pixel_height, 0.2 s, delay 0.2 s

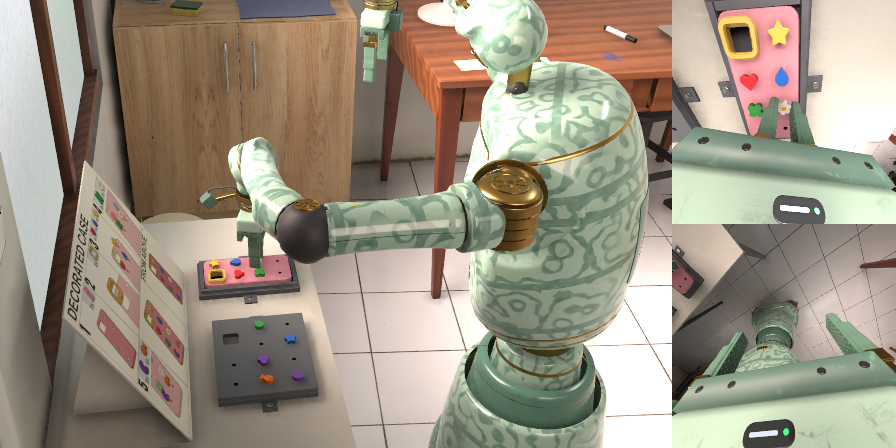R 99 664 1581, 0 100 0, 26 0 97, 110. L -125 946 1302, 0 100 0, 11 0 99, 17. Base. Camera 984, 2 55 83, 100 -3 0

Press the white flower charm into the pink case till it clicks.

R375063321 L255258034500501500515 B500500500
